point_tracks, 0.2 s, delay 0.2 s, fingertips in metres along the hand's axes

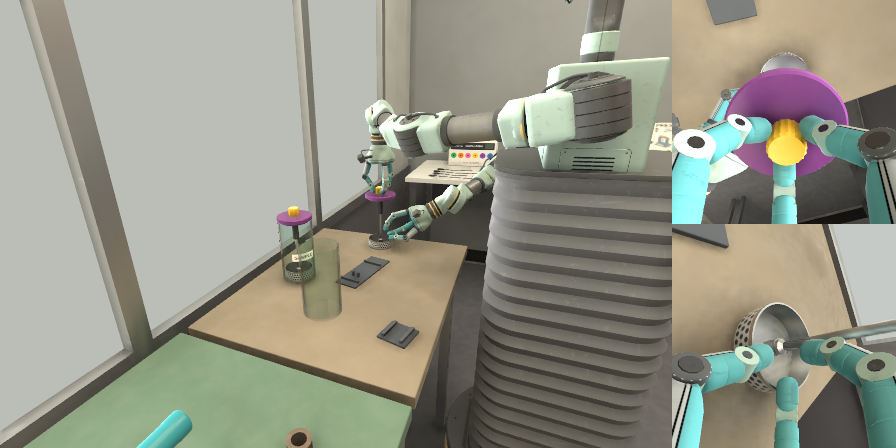R 191 32 1275, -84 48 25, -19 -69 69, 24, tips 0 -18 144, 19 11 146, -17 13 146. L 149 -118 1225, 4 94 34, -95 -6 30, 26, tips 0 22 147, 17 -10 146, -19 -11 147. Base. Camera 520, -5 -94 -34
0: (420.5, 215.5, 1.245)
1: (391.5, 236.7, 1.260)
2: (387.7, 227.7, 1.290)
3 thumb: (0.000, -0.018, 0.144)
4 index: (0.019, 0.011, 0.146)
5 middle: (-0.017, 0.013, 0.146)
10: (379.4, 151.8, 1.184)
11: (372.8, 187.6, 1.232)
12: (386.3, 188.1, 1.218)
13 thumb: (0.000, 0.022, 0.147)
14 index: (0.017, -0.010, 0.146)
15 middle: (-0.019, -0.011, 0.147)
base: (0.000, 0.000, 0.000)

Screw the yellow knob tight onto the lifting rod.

0: (420.6, 217.6, 1.249)
1: (392.4, 240.2, 1.261)
2: (387.7, 228.9, 1.299)
3 thumb: (0.000, -0.030, 0.149)
4 index: (0.019, 0.011, 0.147)
5 middle: (-0.023, 0.008, 0.147)
10: (379.2, 153.0, 1.186)
11: (375.3, 188.8, 1.230)
12: (383.4, 189.1, 1.222)
13 thumb: (0.000, 0.001, 0.136)
14 index: (-0.005, 0.003, 0.132)
15 middle: (0.007, 0.006, 0.130)
